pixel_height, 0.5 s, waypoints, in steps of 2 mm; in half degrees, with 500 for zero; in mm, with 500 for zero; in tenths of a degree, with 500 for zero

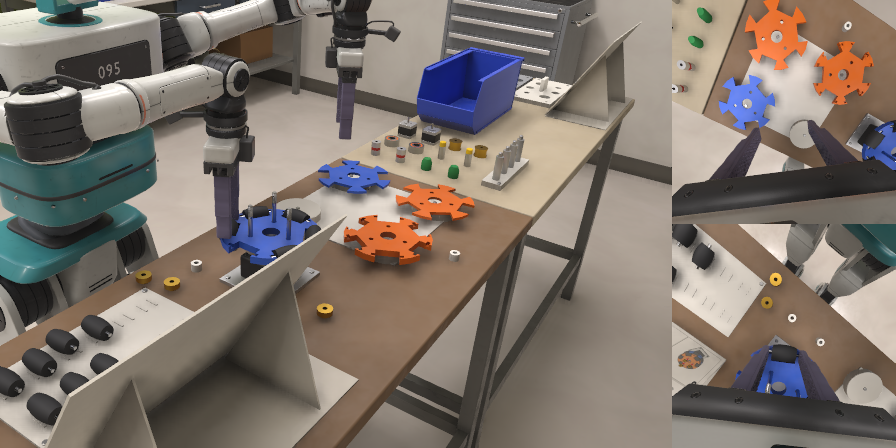R -156 548 988, 0 100 0, 5 0 100, 55. L 43 468 1285, 0 100 0, 6 0 -100, 87. Base. Camera 1520, 3 48 88, 100 -6 0

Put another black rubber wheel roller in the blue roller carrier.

R207220494500480500500 B500500500
